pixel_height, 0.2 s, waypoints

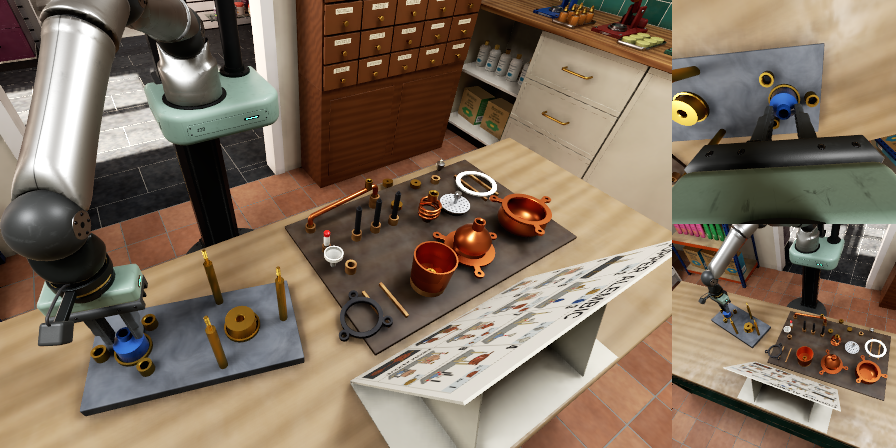R -302 514 292, 1 100 0, -96 1 -27, 29. Base. Camera 588, 2 69 72, 100 -4 0

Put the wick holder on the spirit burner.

R117324094500500500500
